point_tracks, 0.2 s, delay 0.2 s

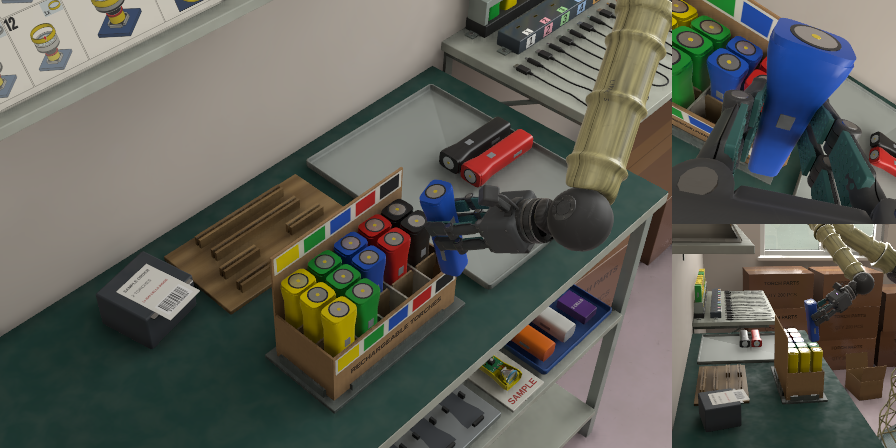R 173 0 1551, -68 3 74, 53 -68 51, 39. Base. Camera 2108, -1 -72 -69
0: (513.2, 220.8, 1.463)
1: (440.0, 236.6, 1.536)
2: (458.4, 210.2, 1.566)
base: (0.000, 0.000, 0.000)

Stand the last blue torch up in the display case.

0: (466.6, 269.6, 1.447)
1: (392.2, 259.7, 1.516)
2: (415.5, 242.2, 1.545)
